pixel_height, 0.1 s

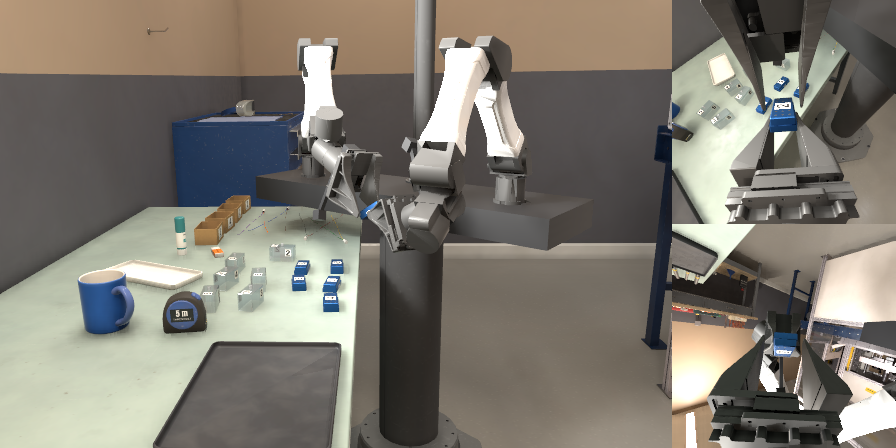R 55 257 1145, 51 37 -78, 81 10 58, 51. L 77 254 1118, -55 48 68, 81 10 58, 29. Camera 428, 0 24 97, 100 2 0

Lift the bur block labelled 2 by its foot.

R365210172 L377212173500500500490
